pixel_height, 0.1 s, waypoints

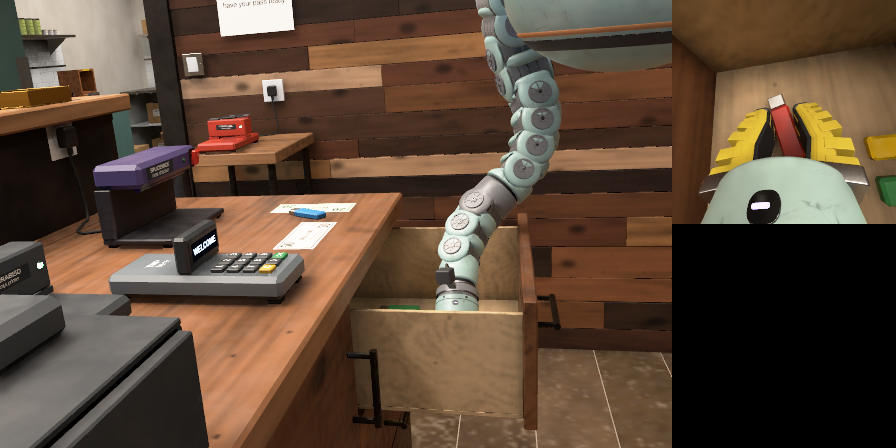R 148 486 932, -19 66 -72, -97 -1 25, 21. Camera 513, -2 26 96, 100 8 0

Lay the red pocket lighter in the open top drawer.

R454361020500500500486
